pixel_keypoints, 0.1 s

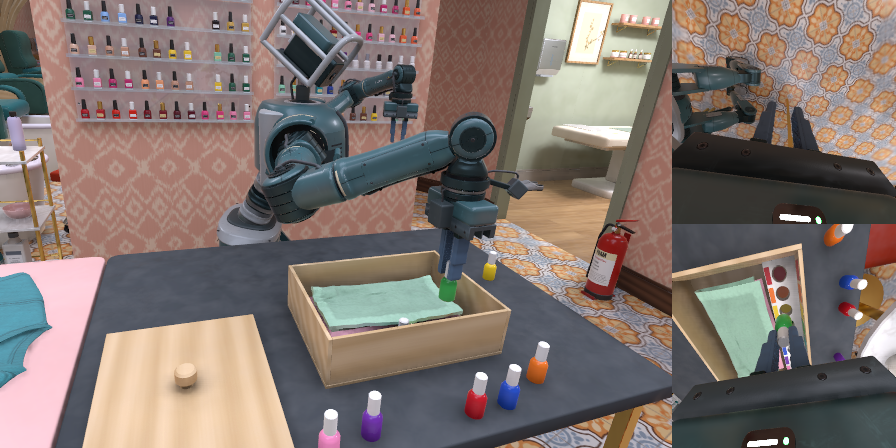R 179 70 696, -6 93 36, 37 35 -86, 15. L 209 -290 1510, -5 93 36, 100 6 1, 23. Base. Camera 457, 6 -93 -36

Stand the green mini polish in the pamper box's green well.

R617467498599568496610580502 L564318500 B500500500
